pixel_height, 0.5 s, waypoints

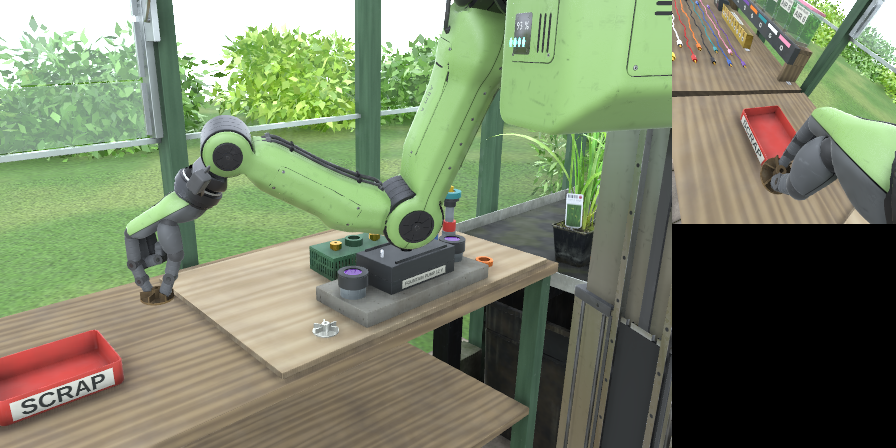R -255 318 721, -2 99 -10, -98 0 21, 3, tips 15 35 124, 15 61 125, 7 44 64, -10 43 56. Base. Camera 486, -1 31 95, 100 2 0

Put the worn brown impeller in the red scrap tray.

R116314118500503500497t500511496i502489496m500501499r500500500 B500500500
